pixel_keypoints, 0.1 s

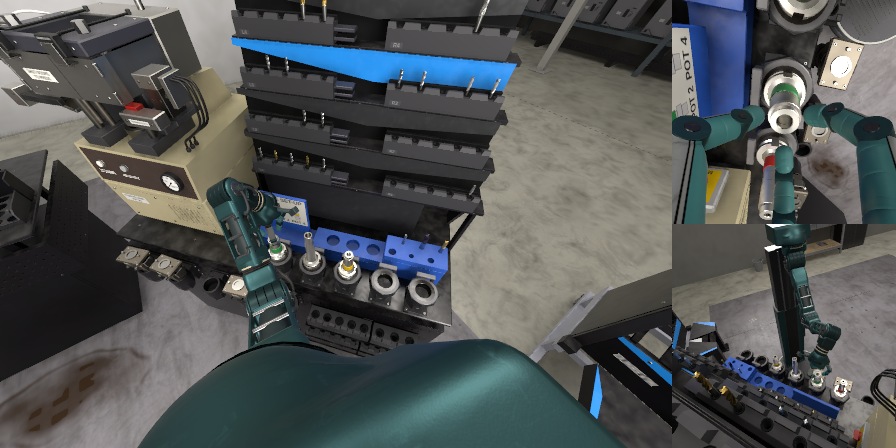R -206 30 755, 0 61 79, -59 64 -49, 41, tips 0 -29 152, 25 15 152, -25 14 153. Base. Head -35 52. Camera 835, 0 -61 -79

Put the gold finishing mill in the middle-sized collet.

R431463454446493460434509467t500504500i496498500m505497500 E501500
